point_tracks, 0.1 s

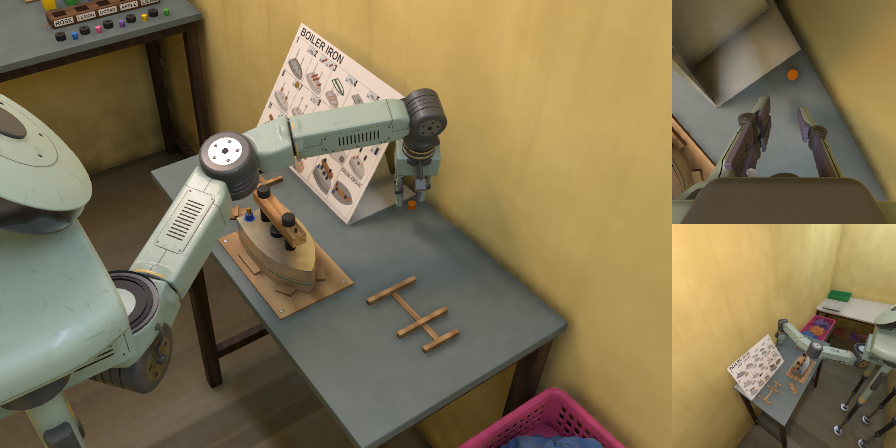R 157 -64 1470, -1 55 84, 100 0 2, 35. Base. Camera 1023, 0 -75 -67
0: (416.0, 156.4, 1.369)
1: (396.7, 192.2, 1.469)
2: (422.6, 192.3, 1.470)
base: (0.000, 0.000, 0.000)

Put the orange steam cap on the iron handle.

0: (419.1, 154.6, 1.413)
1: (399.8, 188.0, 1.515)
2: (424.9, 187.2, 1.518)
